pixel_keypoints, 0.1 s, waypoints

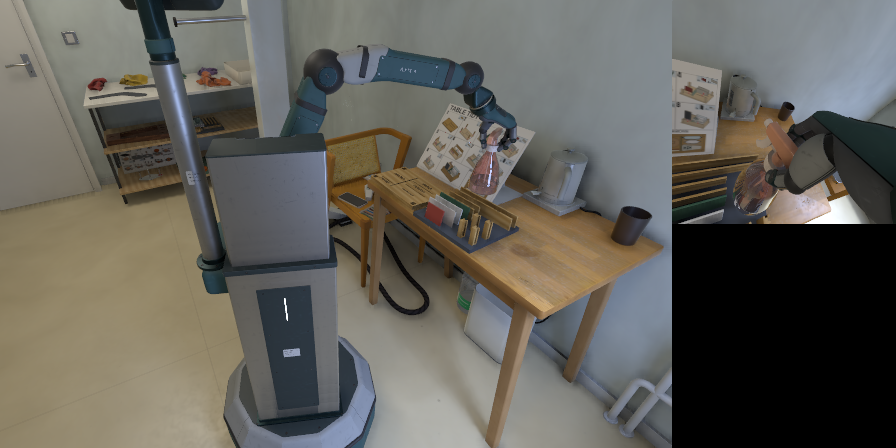R 451 -227 1059, 6 65 75, 98 9 -15, 26, tips 16 26 124, 24 67 126, 7 66 125. Base. Camera 1475, -2 -83 -56

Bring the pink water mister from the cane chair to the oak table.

R666326501648380500660382502t502520495i498489497m500491497 B481500493
